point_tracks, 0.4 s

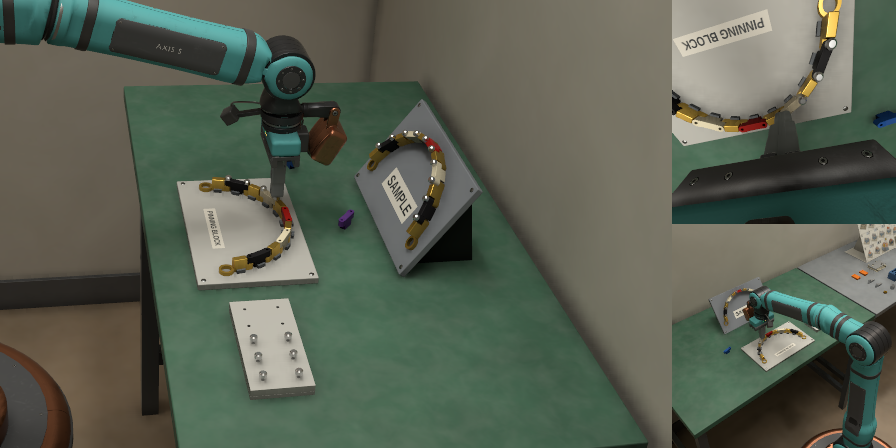R -100 -60 1892, -9 84 54, -22 -54 81, 0. Camera 1027, 9 -84 -54
0: (280.2, 124.9, 1.828)
1: (277.0, 190.8, 1.884)
2: (275.0, 184.7, 1.901)

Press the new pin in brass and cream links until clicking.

0: (280.4, 125.1, 1.828)
1: (277.5, 193.7, 1.878)
2: (273.8, 182.4, 1.908)
